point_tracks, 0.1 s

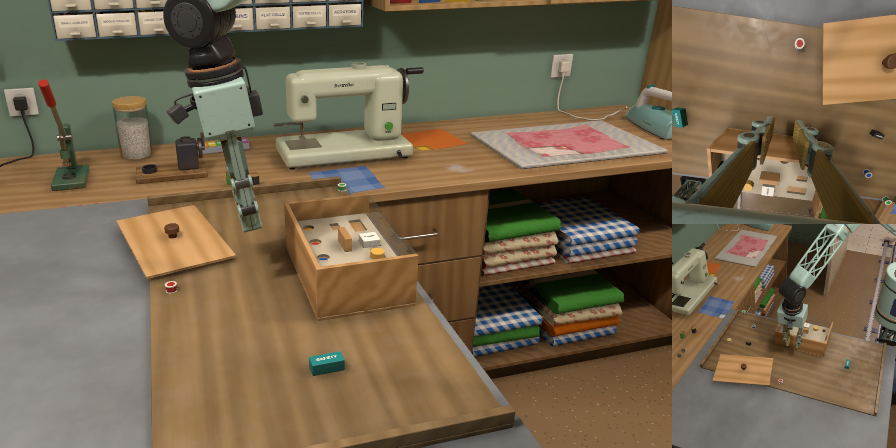R -155 -21 1121, 15 88 46, -26 -41 87, 35. Camera 622, 0 -90 -44
0: (231.7, 147.6, 1.066)
1: (249.2, 217.4, 1.097)
2: (244.9, 205.0, 1.145)

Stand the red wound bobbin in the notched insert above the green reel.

0: (196.4, 154.3, 1.058)
1: (209.6, 225.4, 1.088)
2: (207.0, 212.3, 1.136)
